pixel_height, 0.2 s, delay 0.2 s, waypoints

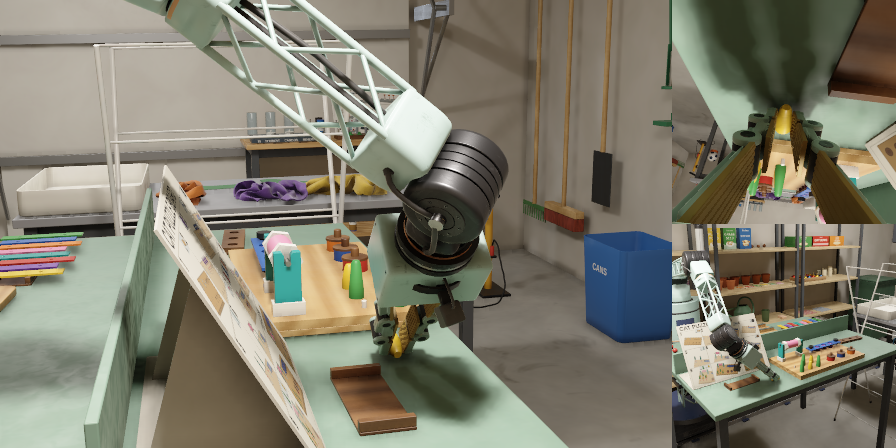R 73 365 1012, -13 71 70, -98 0 -18, 19. Base. Camera 396, 0 20 98, 100 2 0

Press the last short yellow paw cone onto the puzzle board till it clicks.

R392321051500507507481 B500500500
